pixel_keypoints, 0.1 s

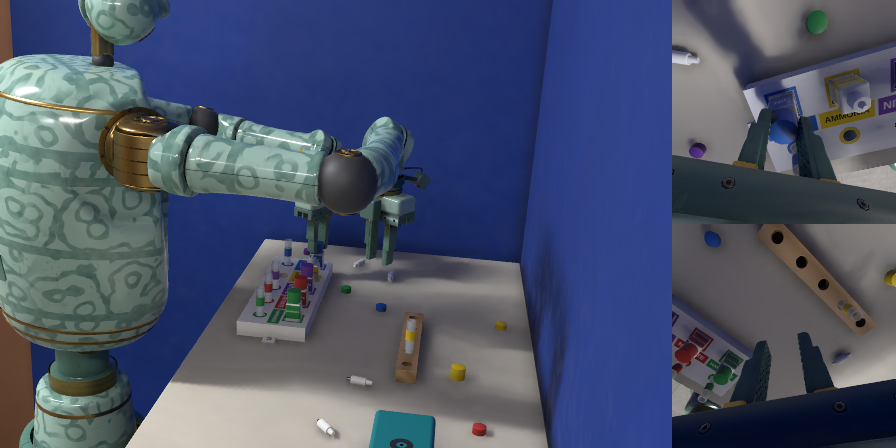R 79 56 1630, -6 95 32, 73 26 -63, 28. L -40 45 1949, -4 95 31, -61 22 -76, 25. Base. Camera 731, 5 -95 -31

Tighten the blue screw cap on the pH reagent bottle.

R547451500 L483452500477531506484529495 B500500500
